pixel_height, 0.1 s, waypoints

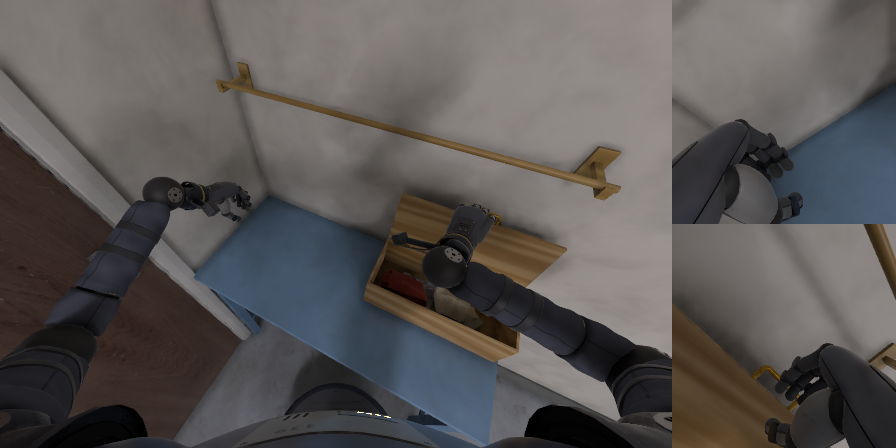R 315 495 376, 50 78 39, 37 -59 72, 28, tips 15 26 124, 21 68 125, 4 68 125, -13 69 122, -28 71 109. L -273 559 479, 14 99 8, -45 14 -88, 24, tips 15 -27 124, 21 -66 125, 4 -66 126, -13 -66 122, -28 -69 109. Base. Head 0 52. Camera 837, 0 79 61, 100 0 0

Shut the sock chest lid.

R466222349504501496499t500500500i500500500m500500500l500500500 L241211277500500500501t500501501i500500500m500500500r500500500l500500500 B500500501
